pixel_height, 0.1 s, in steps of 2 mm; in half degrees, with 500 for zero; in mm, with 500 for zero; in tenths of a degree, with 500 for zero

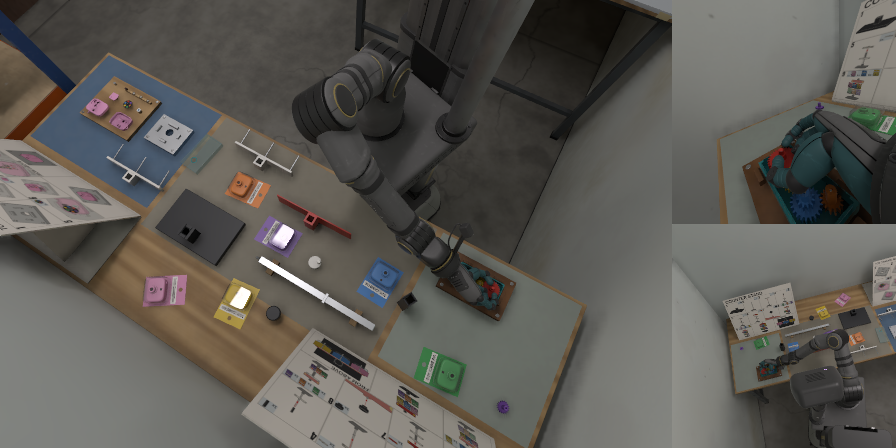R 320 803 123, 85 53 3, 10 -9 -99, 8, tips 14 25 91, 15 53 92, 5 37 61. Base. Camera 1640, -2 95 32, 100 2 0

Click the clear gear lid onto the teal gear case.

R496287426500500501500t500500500i500500500m500500501 B500500500
